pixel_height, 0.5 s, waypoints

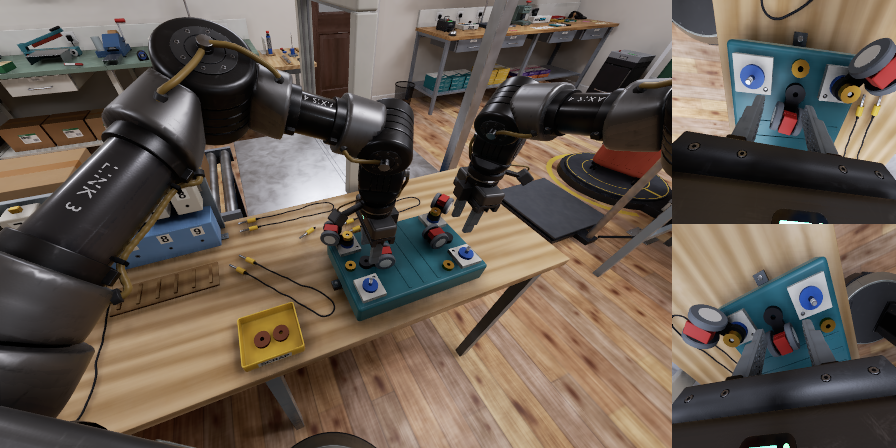R 312 449 469, -1 100 0, 15 0 -99, 45. L 77 457 384, 0 100 0, -24 0 97, 48. Base. Camera 601, 0 70 71, 100 0 0

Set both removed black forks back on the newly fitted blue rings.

R453219135500476500500 L368243135500516500500 B500500500
